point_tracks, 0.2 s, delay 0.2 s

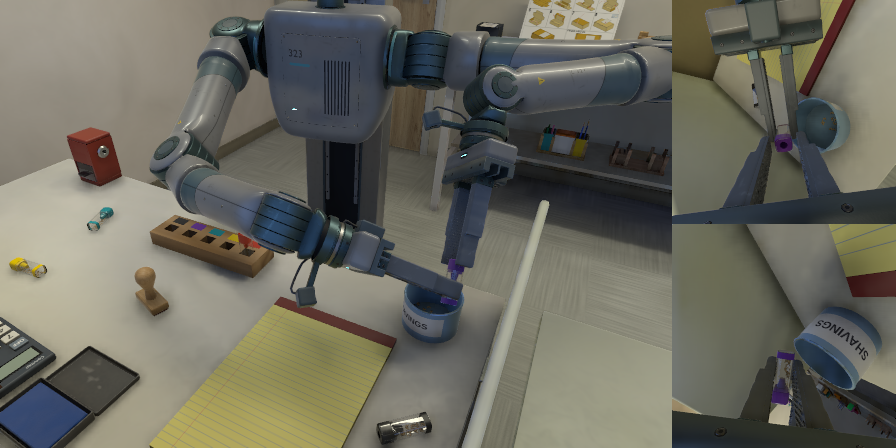R 162 94 655, 91 37 18, -21 6 98, 21. L 179 50 662, -23 97 -11, -21 6 98, 34. Base. Camera 531, 1 -84 -54
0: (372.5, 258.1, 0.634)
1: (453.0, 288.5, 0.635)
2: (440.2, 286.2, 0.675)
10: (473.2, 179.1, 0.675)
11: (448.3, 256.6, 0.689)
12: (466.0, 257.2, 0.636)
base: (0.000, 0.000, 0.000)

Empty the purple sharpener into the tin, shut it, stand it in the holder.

0: (372.6, 257.9, 0.634)
1: (449.6, 287.7, 0.646)
2: (443.4, 286.6, 0.665)
10: (473.2, 182.0, 0.676)
11: (448.0, 259.4, 0.689)
12: (465.4, 260.0, 0.636)
